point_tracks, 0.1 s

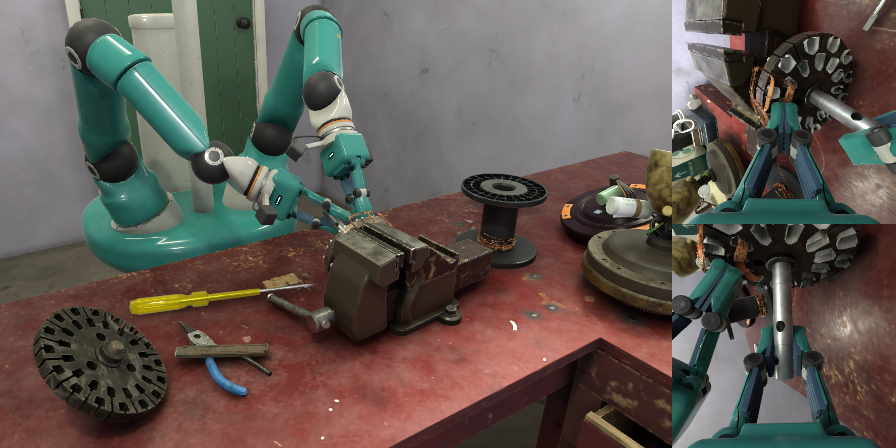R 4 -4 943, 89 42 15, -45 81 39, 16. L 45 -14 879, 29 92 -28, -48 39 78, 0. Camera 467, 1 -91 -41
0: (274.1, 190.8, 0.925)
1: (342.0, 212.2, 0.936)
2: (332.7, 229.0, 0.950)
10: (341.3, 148.9, 0.912)
11: (359.7, 216.8, 0.887)
12: (366.2, 211.8, 0.871)

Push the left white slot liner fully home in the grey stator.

0: (273.6, 191.8, 0.926)
1: (346.8, 203.1, 0.930)
2: (327.4, 238.6, 0.960)
10: (338.1, 146.2, 0.919)
11: (356.3, 213.5, 0.893)
12: (362.8, 208.4, 0.877)
